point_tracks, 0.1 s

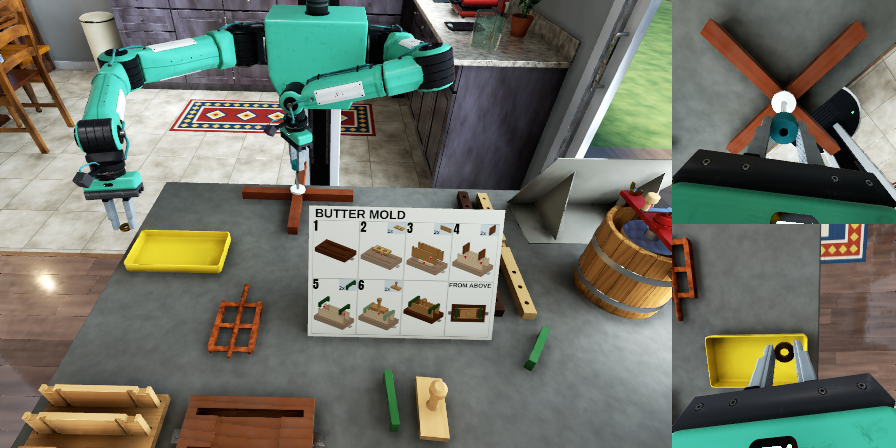R -500 -1 930, 1 90 45, -99 7 -12, 25. L -120 -186 1213, -3 76 65, -56 -55 62, 32. Base. Camera 787, 2 -76 -65
0: (109.6, 174.5, 0.876)
1: (133.2, 222.0, 0.932)
2: (113.2, 223.4, 0.927)
10: (294.7, 126.8, 1.134)
11: (291.9, 158.6, 1.229)
12: (300.4, 166.5, 1.197)
base: (0.000, 0.000, 0.000)

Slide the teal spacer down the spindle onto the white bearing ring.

0: (109.8, 174.4, 0.876)
1: (127.8, 222.4, 0.931)
2: (118.8, 223.0, 0.928)
10: (294.6, 128.0, 1.137)
11: (292.7, 160.4, 1.228)
12: (299.5, 166.8, 1.202)
